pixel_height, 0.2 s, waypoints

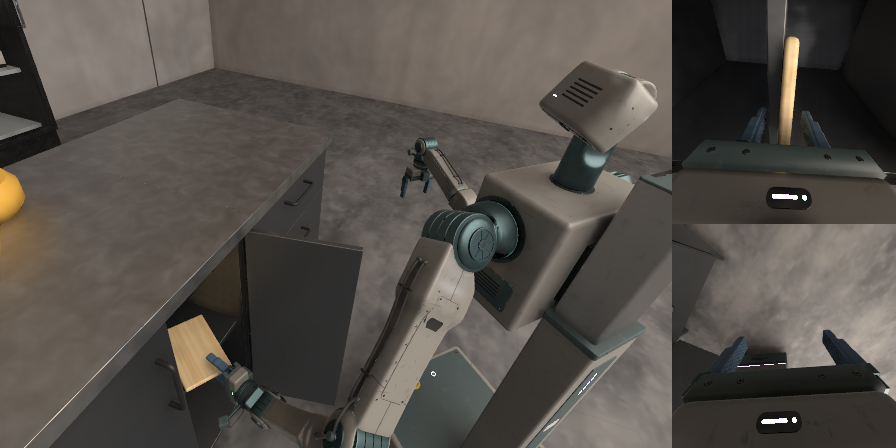R 406 755 1333, 0 100 0, 90 0 45, 110. L -255 945 605, -82 0 57, 0 -100 1, 50. Camera 951, 6 58 81, 100 -10 0

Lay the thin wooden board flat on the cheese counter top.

R413191197500500500500 L212363006500500499460
